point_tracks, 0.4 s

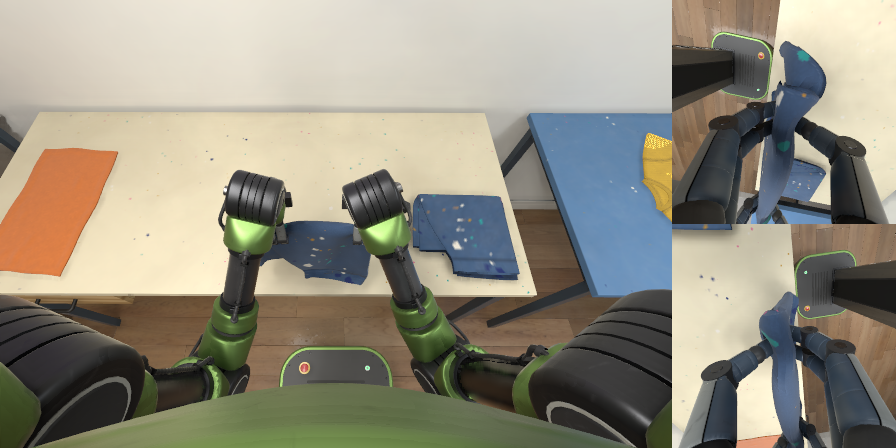R 57 20 704, 0 53 85, -4 85 -53, 5, tips 0 -14 143, 12 8 146, -12 9 145. L -126 17 705, 1 52 85, -10 -85 52, 6, tips 0 12 142, 12 -11 146, -12 -11 146. Base. Head 0 63. Camera 1724, 0 -45 -89
0: (364.9, 200.5, 0.602)
1: (360.5, 227.2, 0.710)
2: (360.5, 236.8, 0.697)
3: (0.000, -0.014, 0.143)
4: (0.012, 0.008, 0.146)
5: (-0.012, 0.009, 0.145)
10: (268.7, 199.4, 0.603)
11: (278.9, 225.8, 0.712)
12: (278.9, 235.6, 0.699)
13: (0.000, 0.012, 0.142)
14: (0.012, -0.011, 0.146)
15: (-0.012, -0.011, 0.146)
base: (0.000, 0.000, 0.000)
head: (0.001, 1.100)

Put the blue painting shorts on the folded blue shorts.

0: (365.2, 200.5, 0.601)
1: (360.8, 228.0, 0.709)
2: (360.8, 235.7, 0.698)
3: (0.000, 0.010, 0.130)
4: (0.012, -0.015, 0.133)
5: (-0.012, -0.013, 0.134)
10: (268.7, 199.3, 0.603)
11: (278.9, 226.8, 0.710)
12: (278.9, 234.5, 0.700)
13: (0.000, -0.009, 0.131)
14: (0.012, 0.011, 0.134)
15: (-0.012, 0.012, 0.134)
base: (0.003, -0.126, -0.001)
